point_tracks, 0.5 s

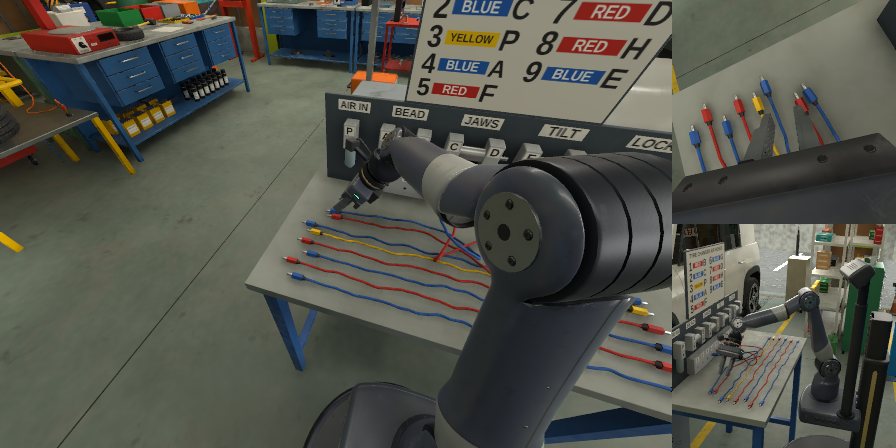R 14 -55 655, -51 38 77, 44 -65 62, 27. Base. Camera 531, 0 -69 -73
0: (368.8, 177.7, 0.562)
1: (336.6, 207.2, 0.640)
2: (344.2, 196.5, 0.669)
base: (0.000, 0.000, 0.000)

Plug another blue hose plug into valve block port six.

0: (336.8, 187.6, 0.601)
1: (309.4, 217.1, 0.671)
2: (315.3, 205.8, 0.702)
